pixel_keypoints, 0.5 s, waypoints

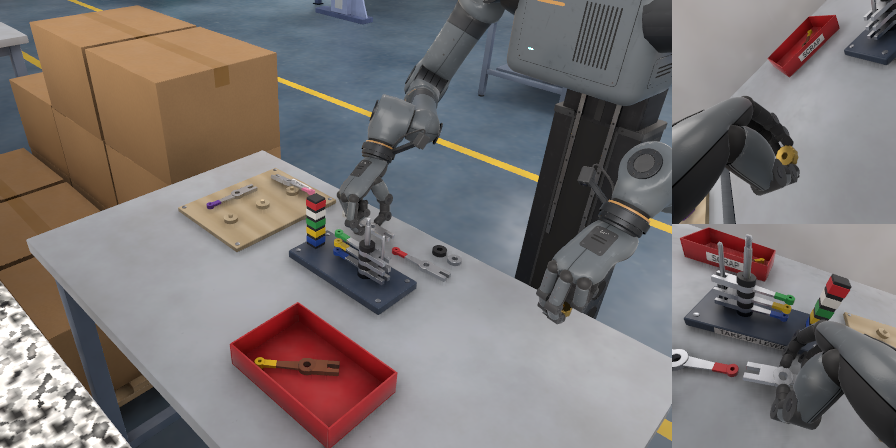R 66 12 1087, 21 92 32, -84 34 -43, 10, tips 17 27 107, 25 63 109, 6 44 67, -13 40 59. L 328 119 826, -3 84 54, 81 -30 50, 21, tips 17 -26 123, 25 -64 124, 6 -63 124, -14 -42 56. Base. Camera 619, 2 -84 -55

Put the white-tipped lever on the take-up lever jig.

R522346422540442423530448426t501503498i499493496m500501497r500502498 L744518499728615495718624504t501484496i500508498m499507497r500500500 B500500500
